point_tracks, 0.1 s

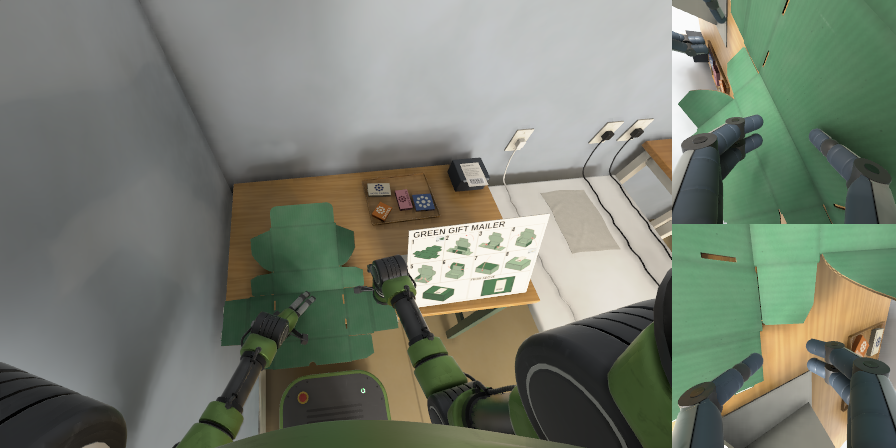R 126 183 1008, -8 -3 100, -13 -99 -4, 47, tips 0 -32 145, 12 32 146, -12 33 146. L -98 256 984, 43 -26 86, -47 75 46, 50, tips 0 37 146, 12 -31 147, -12 -31 147. Base. Camera 1022, 0 -51 -86
0: (382.4, 287.9, 0.889)
1: (374.9, 289.1, 1.010)
2: (372.4, 268.9, 1.007)
3: (0.000, -0.032, 0.145)
4: (0.012, 0.032, 0.146)
5: (-0.012, 0.033, 0.146)
10: (282.2, 323.7, 0.880)
11: (299.5, 310.4, 1.000)
12: (308.9, 296.3, 0.968)
13: (0.000, 0.037, 0.146)
14: (0.012, -0.031, 0.147)
15: (-0.012, -0.031, 0.147)
base: (0.000, 0.000, 0.000)

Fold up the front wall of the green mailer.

0: (383.7, 311.8, 0.850)
1: (375.5, 306.9, 0.972)
2: (373.7, 288.9, 0.967)
3: (0.000, -0.029, 0.145)
4: (0.012, 0.029, 0.146)
5: (-0.012, 0.029, 0.146)
10: (277.0, 319.1, 0.880)
11: (297.9, 310.8, 0.997)
12: (310.2, 297.5, 0.960)
13: (0.000, 0.043, 0.147)
base: (0.000, 0.000, 0.001)
